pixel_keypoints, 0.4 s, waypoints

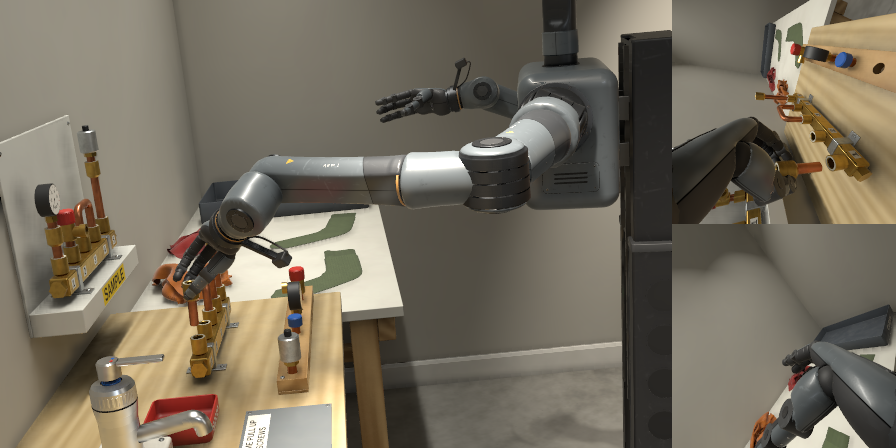R 140 -280 2020, -86 39 -33, -44 -23 87, 96, tips 17 -13 122, 29 106 123, 6 107 125, -18 107 121. L -232 104 1352, -60 78 19, 5 27 -96, 18, tips 16 -30 123, 25 -65 125, 6 -65 125, -14 -59 121. Base. Camera 579, -10 -96 -25

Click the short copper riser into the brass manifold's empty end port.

R596303500 L402515500359604506361596495t502483494i499511497m500508497r500500500 B500500500
